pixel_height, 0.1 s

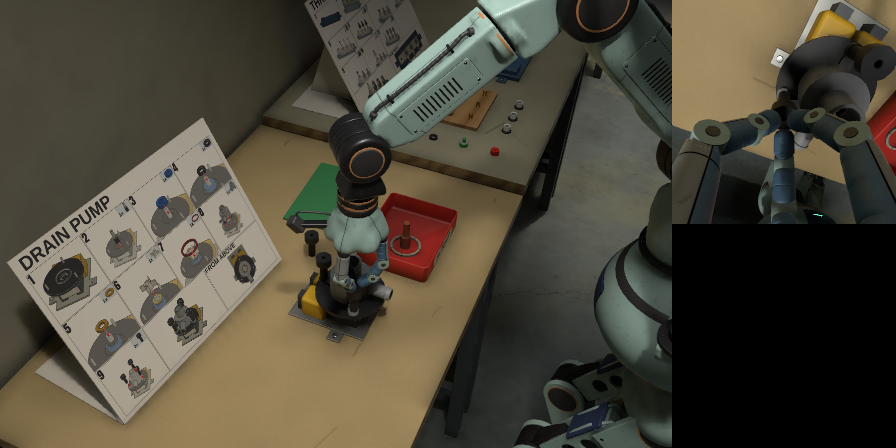R 34 844 845, 0 100 0, 49 0 87, 8, tips 0 -12 146, 10 6 147, -10 6 147. Base. Camera 976, 0 65 76, 100 -1 0

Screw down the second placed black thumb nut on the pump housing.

R354279131500444500499t500500500i500500500m500500500 B500500500
